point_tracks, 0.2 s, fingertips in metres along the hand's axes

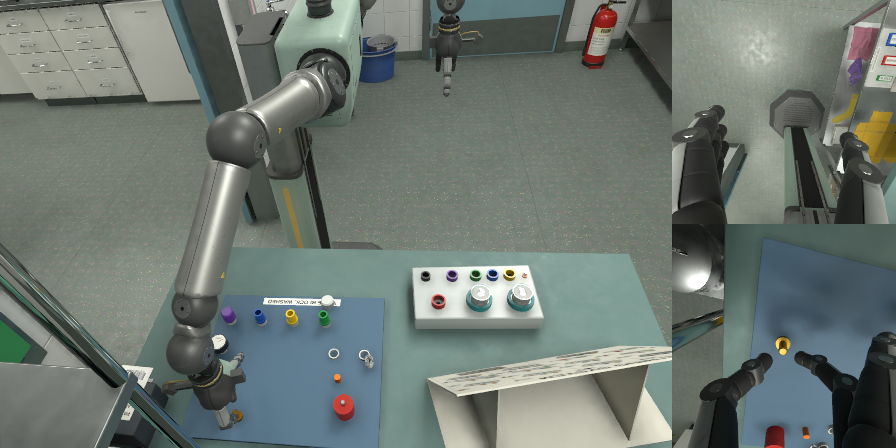R -213 373 918, 13 69 71, -17 -69 70, 25, tips 0 -23 145, 23 99 132, 0 20 146, -23 103 129. L 339 -449 1383, 12 69 71, -14 72 -68, 126, tips 0 76 145, 23 -74 147, 0 -74 147, -23 -74 147. Base. Camera 945, -12 -69 -71
0: (211.7, 379.6, 0.832)
1: (231.0, 416.2, 0.902)
2: (230.9, 394.9, 0.933)
3 thumb: (0.000, -0.023, 0.145)
4 index: (0.023, 0.099, 0.132)
5 middle: (0.000, 0.020, 0.146)
6 ring: (-0.023, 0.103, 0.129)
10: (447.4, 38.9, 1.298)
11: (445.7, 89.6, 1.333)
12: (444.5, 65.9, 1.433)
13 thumb: (0.000, 0.076, 0.145)
14 index: (0.023, -0.074, 0.147)
15 middle: (0.000, -0.074, 0.147)
16 ring: (-0.023, -0.074, 0.147)
base: (0.000, 0.000, 0.000)

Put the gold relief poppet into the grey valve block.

0: (211.9, 381.3, 0.837)
1: (231.6, 417.9, 0.907)
2: (231.3, 396.3, 0.938)
3 thumb: (0.000, -0.022, 0.145)
4 index: (0.023, 0.103, 0.128)
6 ring: (-0.023, 0.102, 0.130)
